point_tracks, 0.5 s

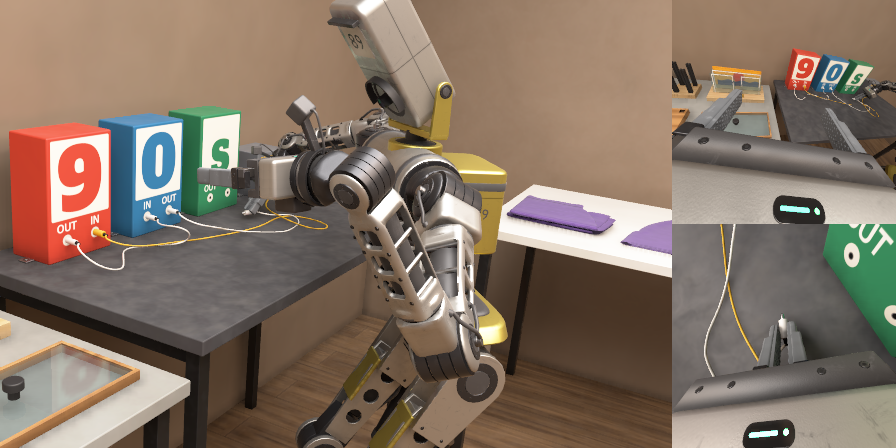R -228 -43 2029, -51 83 -23, -71 -25 66, 11. L -125 -69 1003, -75 -9 66, 67 -14 73, 110. Base. Camera 580, 9 -96 -28
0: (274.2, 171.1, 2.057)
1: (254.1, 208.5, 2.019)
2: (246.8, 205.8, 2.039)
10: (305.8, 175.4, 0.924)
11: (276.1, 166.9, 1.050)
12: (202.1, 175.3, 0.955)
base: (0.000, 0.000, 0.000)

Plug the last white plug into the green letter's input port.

0: (278.1, 162.2, 2.040)
1: (250.4, 196.7, 2.025)
2: (248.0, 194.8, 2.042)
10: (305.8, 175.5, 0.924)
11: (276.2, 166.9, 1.050)
12: (202.1, 175.4, 0.955)
